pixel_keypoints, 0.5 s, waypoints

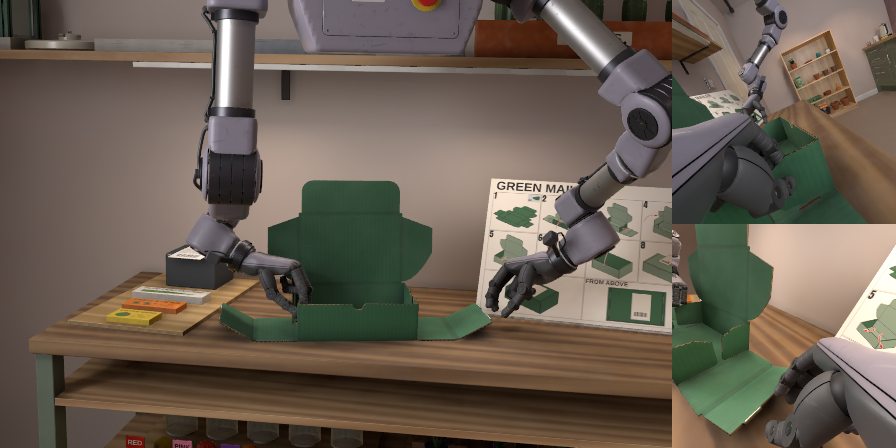R 314 158 1677, -51 86 -2, -44 -25 86, 26, tips 15 26 124, 22 67 126, 5 68 125, -11 40 66, -27 37 59. L -75 163 1639, 39 92 -10, -91 40 10, 0, tips 18 -47 121, 21 -58 126, 5 -55 127, -12 -43 56, -28 -41 51. Base. Camera 495, 2 -98 -18

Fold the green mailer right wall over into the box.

R695562505670647501655635505t500500500i500501500m500500500r500500500l500500499 L436544501456635500465629500t501479489i498519492m500518489r500500500l500500500 B500500500
